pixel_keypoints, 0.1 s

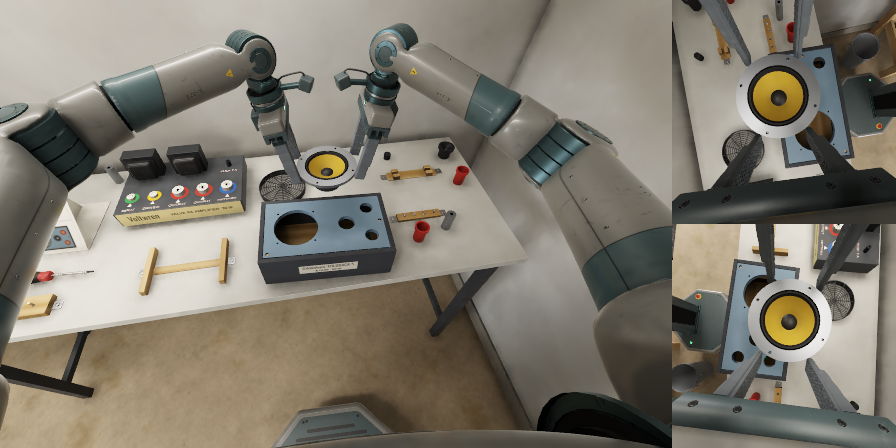R 53 -153 722, -20 62 76, -9 -78 62, 79. L -99 -141 715, 20 59 78, 9 78 -62, 79. Base. Camera 723, 0 -61 -79

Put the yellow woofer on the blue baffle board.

R530341485517425489513388483 L445347485465430490464392484
